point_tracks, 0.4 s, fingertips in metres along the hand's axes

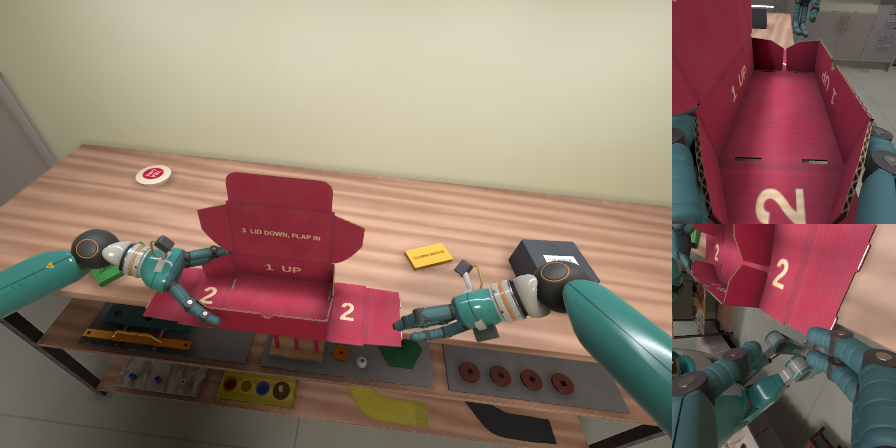R 129 179 557, -79 39 47, 60 36 71, 39, tips 0 -29 146, 12 28 146, -12 28 146. L -213 118 622, 93 31 18, -10 70 -71, 126, tips 0 73 146, 12 -75 146, -12 -73 147. Base. Camera 578, 6 -71 -70
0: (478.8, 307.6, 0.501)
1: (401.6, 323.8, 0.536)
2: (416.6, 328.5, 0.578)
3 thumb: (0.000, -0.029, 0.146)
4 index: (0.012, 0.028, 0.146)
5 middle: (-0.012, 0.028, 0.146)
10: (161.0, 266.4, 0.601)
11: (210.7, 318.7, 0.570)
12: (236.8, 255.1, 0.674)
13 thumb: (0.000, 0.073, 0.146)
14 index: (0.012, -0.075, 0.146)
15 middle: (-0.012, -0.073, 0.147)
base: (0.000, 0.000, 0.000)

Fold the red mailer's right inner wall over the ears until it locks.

0: (468.3, 330.7, 0.540)
1: (394.8, 335.7, 0.574)
2: (408.1, 349.5, 0.608)
10: (161.4, 267.1, 0.603)
11: (211.9, 316.5, 0.576)
12: (236.0, 258.5, 0.672)
13 thumb: (0.000, 0.060, 0.150)
14 index: (0.012, -0.066, 0.149)
15 middle: (-0.012, -0.056, 0.152)
